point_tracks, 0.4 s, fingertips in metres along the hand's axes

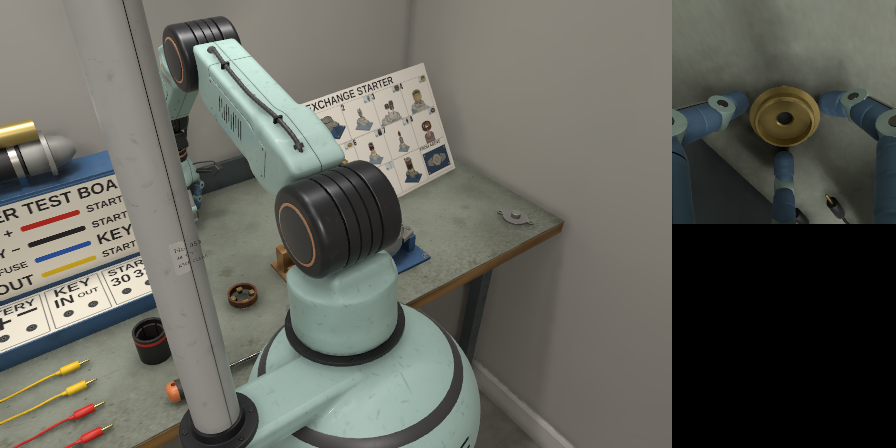R -365 -28 1272, 1 81 59, -44 53 -72, 62, tips 0 -39 146, 33 19 146, -34 20 146. Base. Camera 744, -1 -81 -59
0: (175.9, 168.6, 1.201)
1: (195.8, 202.8, 1.302)
2: (173.9, 220.2, 1.243)
3 thumb: (0.000, -0.039, 0.146)
4 index: (0.033, 0.019, 0.146)
5 middle: (-0.034, 0.020, 0.146)
base: (0.000, 0.000, 0.000)

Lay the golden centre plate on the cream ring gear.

0: (175.9, 168.6, 1.201)
1: (193.9, 204.3, 1.296)
2: (175.9, 218.6, 1.248)
3 thumb: (0.000, -0.030, 0.146)
4 index: (0.027, 0.016, 0.146)
5 middle: (-0.027, 0.016, 0.146)
